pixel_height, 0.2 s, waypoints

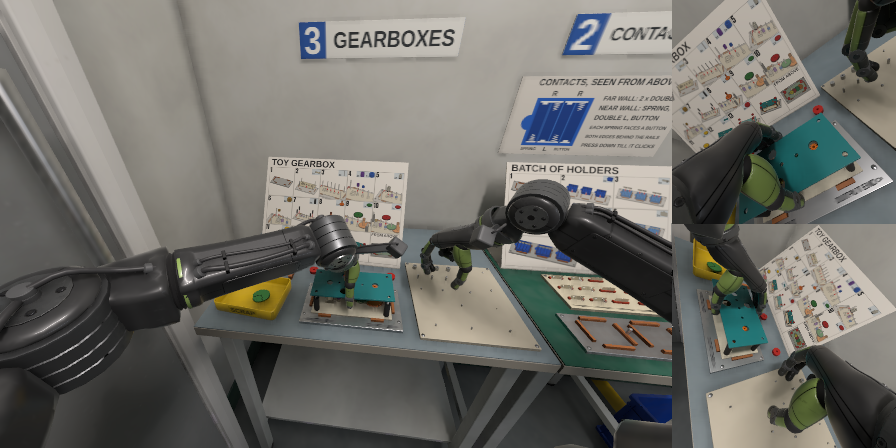R 226 352 395, 2 100 -2, -56 2 83, 45, tips 15 17 124, 24 77 125, 7 76 125, -10 40 66, -21 39 60. L 33 397 407, 8 100 0, -10 1 -99, 76, tips 14 -3 125, 21 -95 126, 4 -93 125, -12 -93 121, -28 -101 104. Base. Camera 447, 0 50 87, 100 0 0

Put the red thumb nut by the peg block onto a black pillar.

R441274095500500500501t500500500i500500500m500500500r500500500l500500500 L350286048500500500485t501487500i500509501m500500500r500501500l500500500 B500500500
